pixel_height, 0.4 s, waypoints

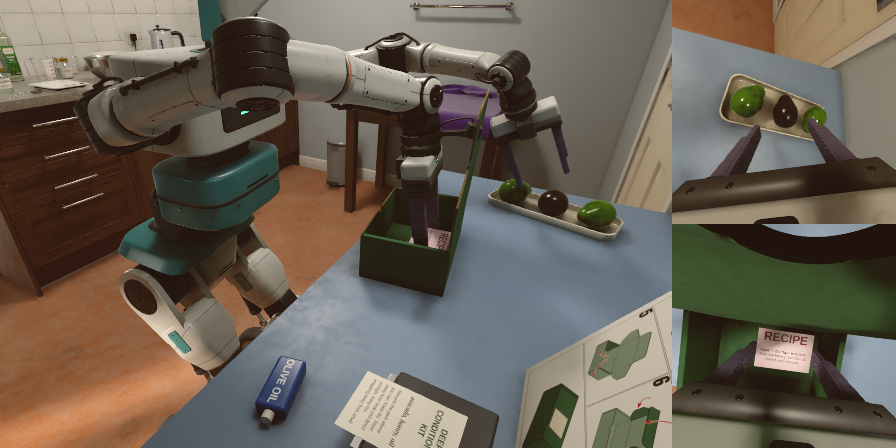R 178 374 637, 16 98 -7, -38 0 -92, 99. L 476 322 844, 51 86 7, 82 -46 -33, 87. Base. Camera 438, 0 48 88, 100 -1 0

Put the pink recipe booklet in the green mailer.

R424256019500500500498 L540172116500500500500 B500500500
